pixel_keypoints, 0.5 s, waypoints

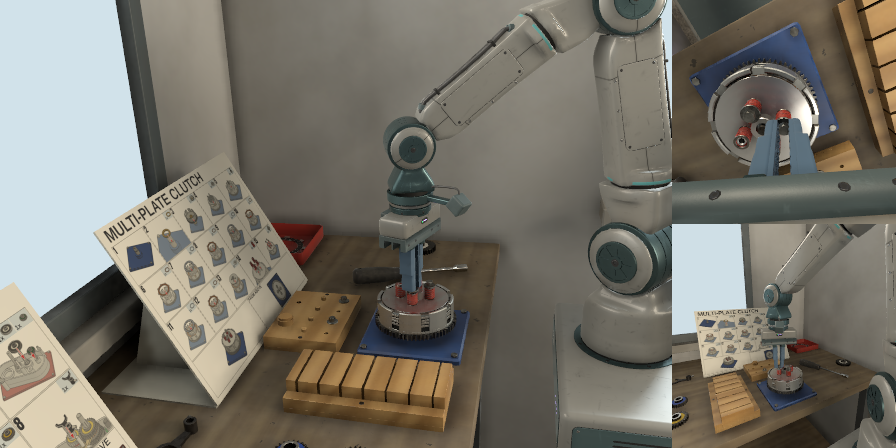R 120 90 1077, 6 94 35, -58 31 -75, 9. Base. Camera 1402, -6 -93 -35

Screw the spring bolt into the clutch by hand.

R573477499581584488568583512 B500500500
